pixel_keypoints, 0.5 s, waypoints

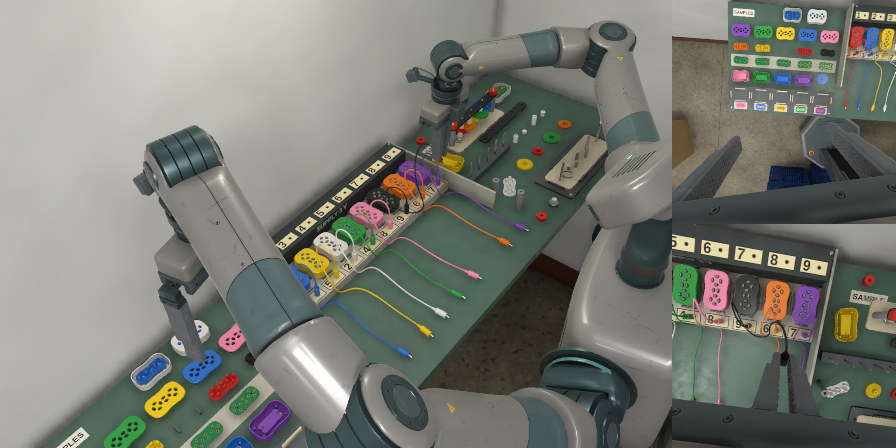R 248 -171 1699, 2 68 73, 64 -57 51, 11. L -147 119 949, 7 71 70, 48 -64 60, 128. Base. Camera 1264, -7 -71 -70

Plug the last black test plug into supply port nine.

R587307540568355547572349544 L373539500 B500500500
